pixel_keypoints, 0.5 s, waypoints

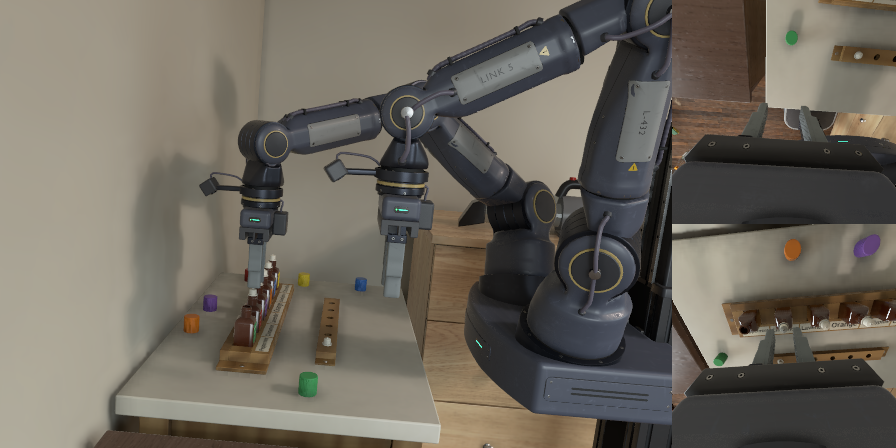R -133 89 1017, -8 98 17, 2 -17 99, 26. L 73 78 821, -8 98 17, 3 -17 98, 46. Base. Camera 383, 8 -98 -17

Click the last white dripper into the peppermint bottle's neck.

R488489483 L562453500552576500555595500 B500500500
